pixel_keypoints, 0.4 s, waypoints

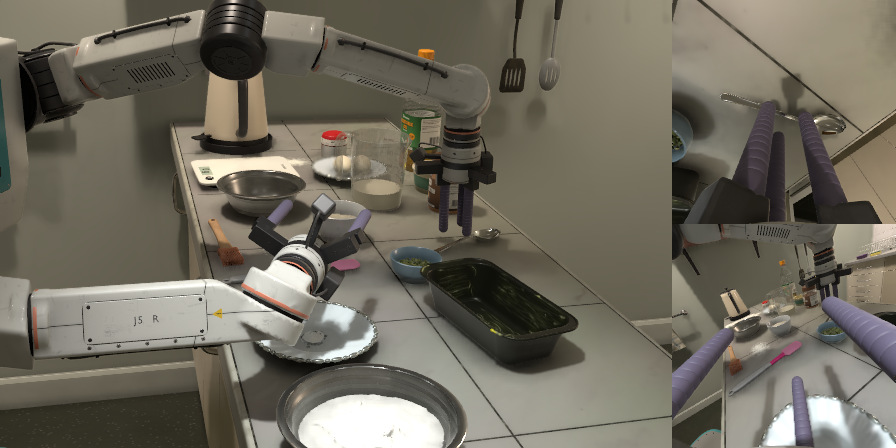R -16 12 1187, 24 -34 91, 86 -36 -36, 116. L 219 3 1497, 1 91 40, 43 -37 82, 34. Camera 578, 4 -93 -36

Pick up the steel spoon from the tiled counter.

R465560500 L620433510622517509613533509
